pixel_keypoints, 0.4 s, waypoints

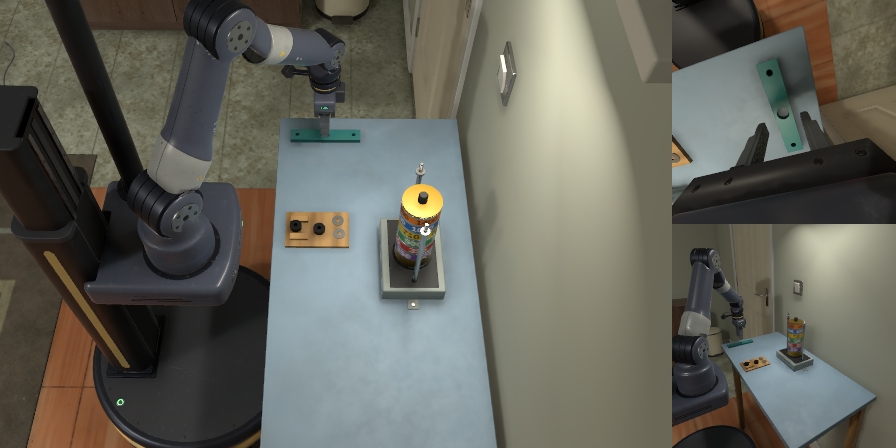R -26 -244 1608, -1 54 84, 0 -84 54, 48. Base. Camera 1284, 1 -54 -84

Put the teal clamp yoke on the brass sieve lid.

R488313524 B500500500
